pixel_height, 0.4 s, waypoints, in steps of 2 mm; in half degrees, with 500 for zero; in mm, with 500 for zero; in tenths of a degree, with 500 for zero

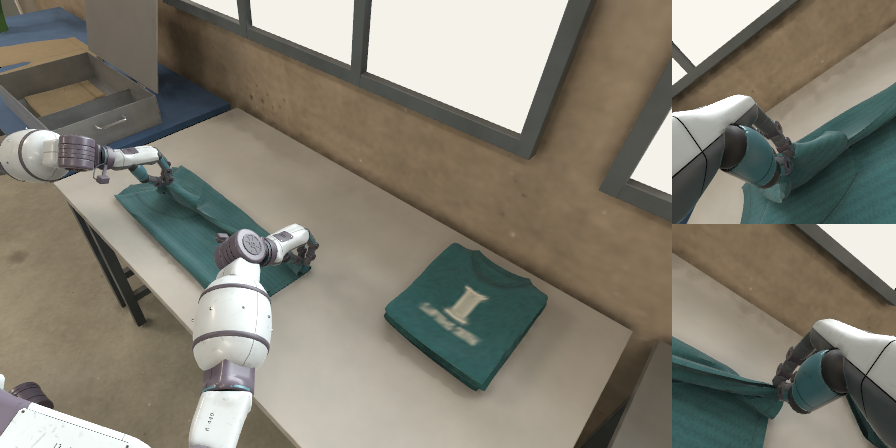R -71 849 783, 24 94 23, 67 -33 66, 0, tips 21 55 151, 32 67 155, 6 64 153. L -502 811 1052, 22 95 23, -68 32 -66, 0, tips 24 -58 151, 34 -70 155, 5 -64 152. Base. Camera 1709, 2 68 74, 100 -3 0

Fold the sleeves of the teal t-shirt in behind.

R305252434496500504500t505530484i496477489m501491495 L173166466497500502500t502473485i495525488m501507496 B500500500
